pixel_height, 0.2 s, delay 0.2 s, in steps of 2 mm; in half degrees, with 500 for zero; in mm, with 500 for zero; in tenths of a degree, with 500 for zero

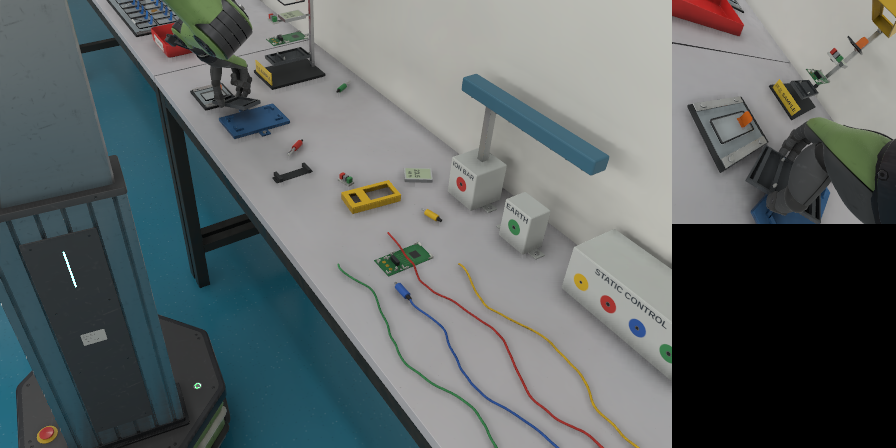R -261 790 1455, 5 99 -16, 60 10 79, 53, tips 15 13 125, 24 80 126, 6 80 125, -10 41 57. Base. Camera 1635, 0 64 77, 100 0 0

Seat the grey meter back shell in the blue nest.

R232088438508478500485t501522496i499487499m500489498r500502498 B500500500
